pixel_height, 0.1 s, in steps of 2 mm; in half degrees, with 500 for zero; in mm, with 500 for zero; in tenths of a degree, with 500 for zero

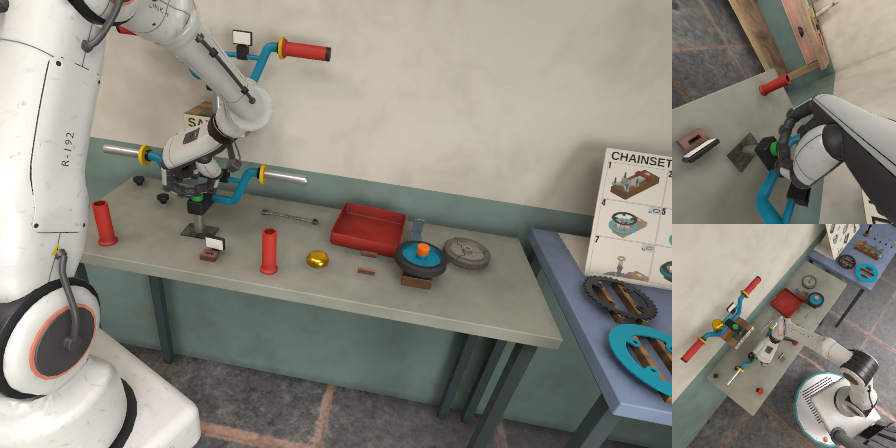R -288 468 865, -2 92 40, -100 0 -5, 0, tips 24 58 153, 32 71 153, 10 63 91, -14 60 81, -31 59 74. Base. Camera 1377, 5 52 85, 99 -10 0

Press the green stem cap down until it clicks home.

R196192455501499499500t501505498i496496499m500500502r500500502l501499502 B500500500
